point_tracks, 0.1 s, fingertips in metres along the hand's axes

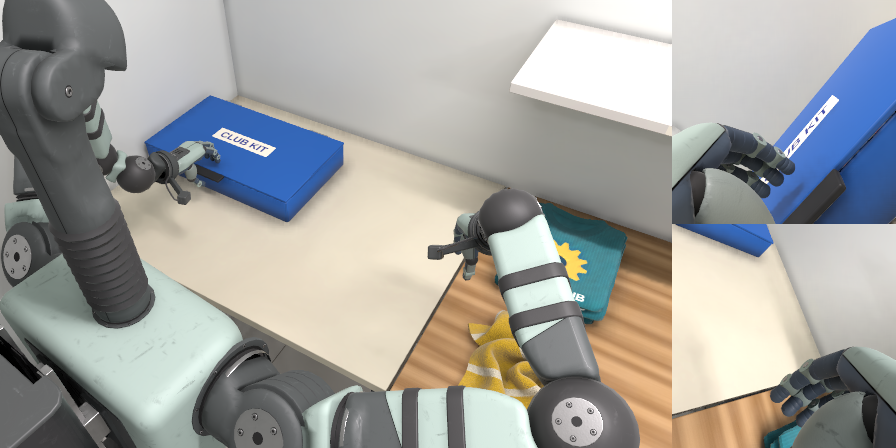R 200 57 876, 2 72 70, 0 -70 72, 39, tips 13 13 105, 18 65 106, 3 65 105, -11 65 102. L -279 -116 1228, 25 33 91, -43 88 -20, 48, tips 13 -9 104, 18 -70 105, 4 -71 105, -10 -70 102. Base. Camera 853, -1 -71 -70
0: (475.4, 202.5, 0.792)
1: (466.8, 274.1, 0.855)
2: (460.5, 245.9, 0.897)
3 thumb: (0.013, 0.013, 0.105)
4 index: (0.018, 0.065, 0.106)
5 middle: (0.003, 0.065, 0.105)
6 ring: (-0.011, 0.065, 0.102)
10: (179.7, 144.8, 1.119)
11: (199.6, 183.4, 1.221)
12: (214.6, 156.4, 1.235)
13 thumb: (0.013, -0.009, 0.104)
14 index: (0.018, -0.070, 0.105)
15 middle: (0.004, -0.071, 0.105)
16 ring: (-0.010, -0.070, 0.102)
base: (0.000, 0.000, 0.000)

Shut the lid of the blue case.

0: (475.6, 202.7, 0.792)
1: (467.0, 274.2, 0.855)
2: (460.6, 246.0, 0.897)
4 index: (0.018, 0.066, 0.105)
5 middle: (0.003, 0.065, 0.106)
10: (176.0, 129.5, 1.093)
11: (196.5, 170.4, 1.196)
12: (211.9, 142.8, 1.210)
15 middle: (0.004, -0.070, 0.105)
